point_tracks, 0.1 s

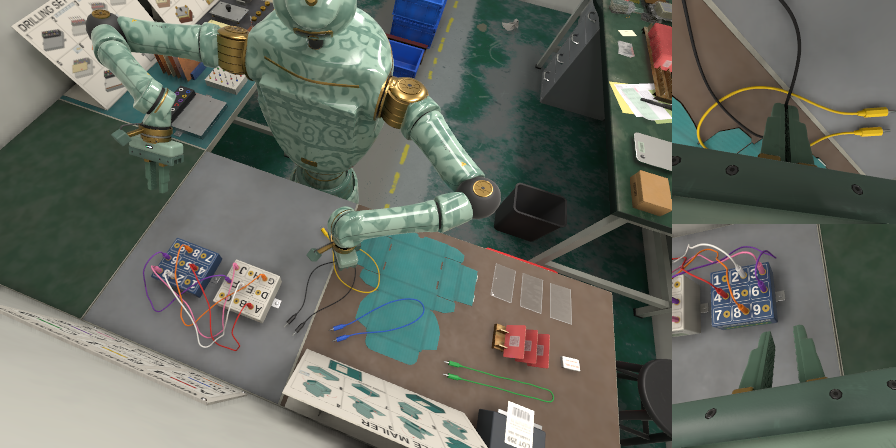R -454 -96 785, -22 88 43, -96 -27 7, 21. L 8 102 877, -9 46 88, -27 -87 42, 2. Base. Camera 875, 6 -45 -89
0: (155.4, 138.4, 0.733)
1: (164.4, 187.4, 0.784)
2: (149.6, 183.1, 0.787)
10: (342.5, 241.7, 0.770)
11: (336.7, 255.4, 0.881)
12: (338.8, 262.4, 0.872)
base: (0.000, 0.000, 0.000)

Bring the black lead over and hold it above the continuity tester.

0: (155.3, 138.5, 0.734)
1: (164.3, 187.5, 0.784)
2: (149.5, 183.2, 0.787)
10: (338.3, 247.5, 0.738)
11: (330.4, 262.7, 0.845)
12: (333.8, 269.0, 0.838)
